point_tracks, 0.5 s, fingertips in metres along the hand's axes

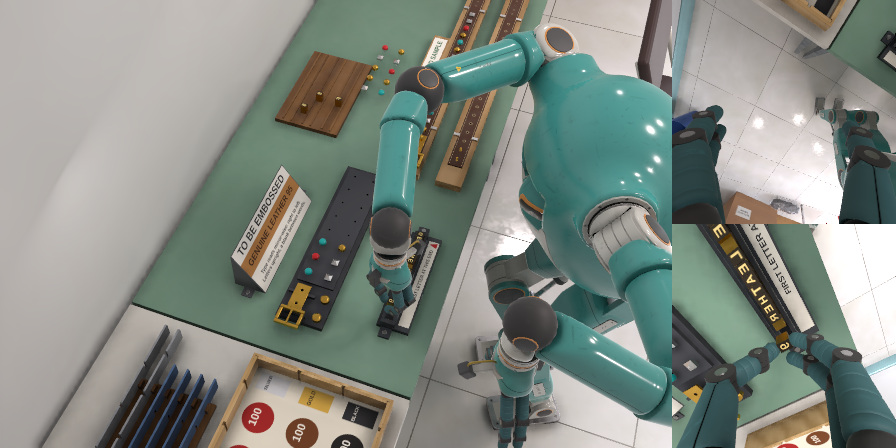R 104 150 1543, 4 61 79, 67 57 -48, 8, tips 0 -13 145, 12 14 147, -12 10 145. L 259 273 1242, 0 60 80, -9 -80 60, 126, tips 0 75 145, 12 -74 147, -12 -74 147. Base. Camera 1394, 0 -60 -80
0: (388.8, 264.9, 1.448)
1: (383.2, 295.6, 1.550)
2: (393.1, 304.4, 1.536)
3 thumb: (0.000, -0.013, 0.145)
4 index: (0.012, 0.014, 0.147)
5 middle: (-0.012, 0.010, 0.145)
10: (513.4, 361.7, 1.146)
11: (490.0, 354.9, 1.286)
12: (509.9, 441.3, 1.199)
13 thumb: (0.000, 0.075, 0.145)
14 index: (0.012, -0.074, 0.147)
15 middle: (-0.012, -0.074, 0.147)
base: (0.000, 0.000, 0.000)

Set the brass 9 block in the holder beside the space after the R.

0: (389.6, 267.6, 1.462)
1: (385.4, 300.4, 1.560)
2: (392.7, 306.3, 1.550)
3 thumb: (0.000, -0.012, 0.144)
4 index: (0.012, 0.010, 0.146)
